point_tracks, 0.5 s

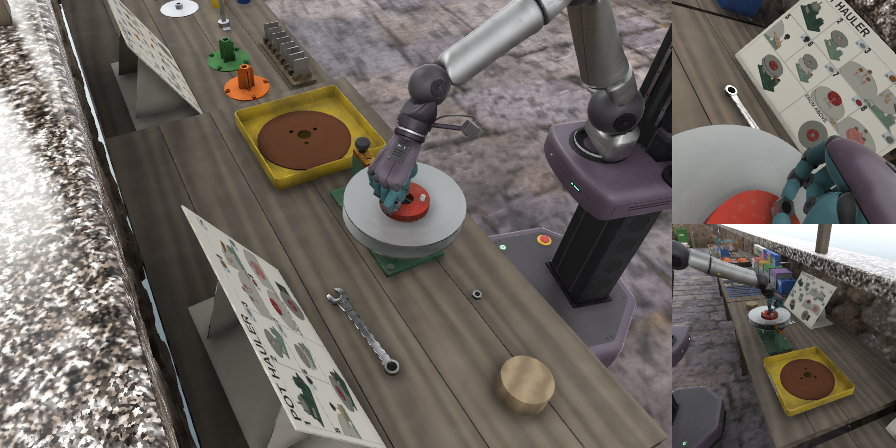R 114 -33 1064, -3 70 71, -55 58 -60, 5, tips 18 32 106, 18 60 108, 7 45 62, -10 43 56, -22 41 51. Base. Camera 1674, 1 -68 -73
0: (400.6, 157.5, 0.979)
1: (396.7, 202.4, 1.072)
2: (390.4, 209.8, 1.057)
3: (0.018, 0.032, 0.106)
4: (0.018, 0.060, 0.108)
5: (0.007, 0.045, 0.062)
6: (-0.010, 0.043, 0.056)
7: (-0.022, 0.041, 0.051)
base: (0.000, 0.000, 0.000)

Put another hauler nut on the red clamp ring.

0: (400.5, 158.2, 0.981)
1: (396.9, 202.7, 1.074)
2: (390.2, 210.5, 1.058)
3: (0.018, 0.030, 0.106)
4: (0.018, 0.062, 0.108)
6: (-0.011, 0.042, 0.056)
7: (-0.021, 0.041, 0.052)
